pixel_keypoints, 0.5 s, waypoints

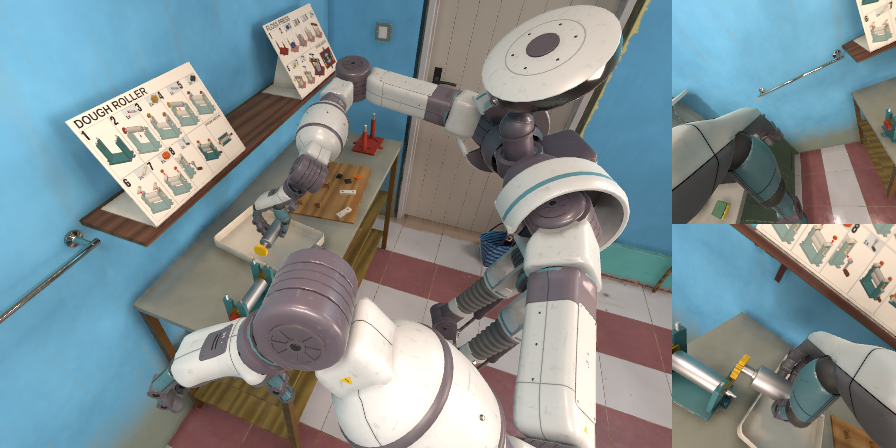R -192 18 1142, -1 74 67, -94 -23 25, 33, tips 22 31 153, 34 84 154, 9 85 155. L -140 226 500, 0 75 67, 100 1 -1, 119, tips 21 14 152, 30 -130 154, 6 -130 154. Base. Camera 1796, 0 -75 -67

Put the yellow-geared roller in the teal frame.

R404517395416566403405560401t502528492i498487497m499485495 L376677497447748498345746498 B500500500
